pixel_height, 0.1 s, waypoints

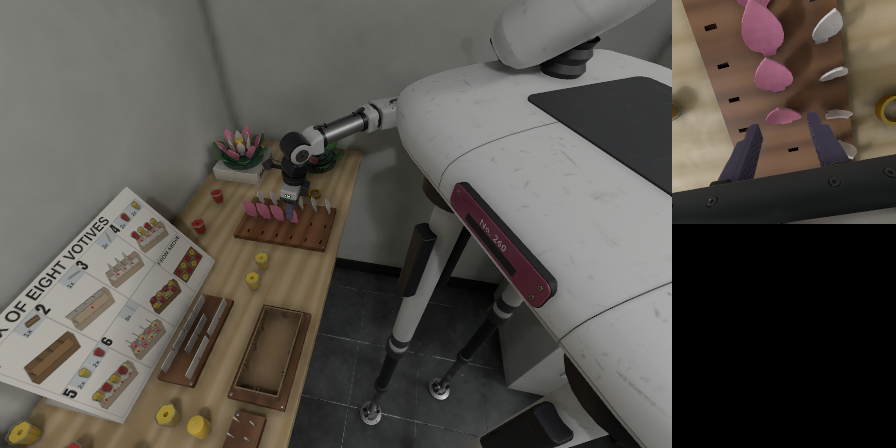R -137 691 696, -14 99 3, 20 0 98, 51. Base. Camera 768, 0 74 67, 100 0 0

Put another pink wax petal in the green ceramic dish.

R292210067500500500500 B500500500
